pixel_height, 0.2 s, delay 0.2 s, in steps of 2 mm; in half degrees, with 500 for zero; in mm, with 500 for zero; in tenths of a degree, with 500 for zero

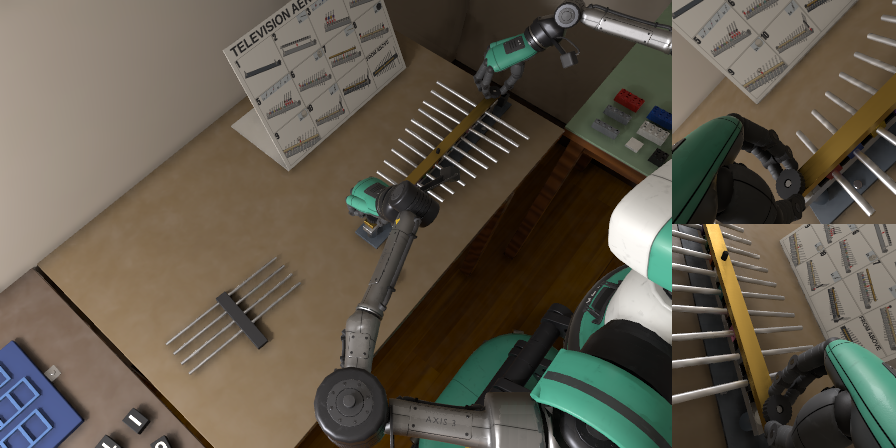R 356 948 870, 0 100 -1, -100 0 -6, 20, tips 14 27 124, 25 61 126, 6 63 125, -10 40 58, -21 40 53. L 74 949 547, 0 100 0, 59 0 -81, 20, tips 16 -28 124, 24 -64 126, 6 -64 125, -10 -41 58, -22 -41 52. Base. Camera 1835, 0 87 48, 100 0 0

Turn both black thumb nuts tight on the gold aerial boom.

R494089443501534500485t505526491i497485495m499487494r499501499l500501499 L373214443500548500485t499476492i498516495m500510496r500499498l500499499 B500500500
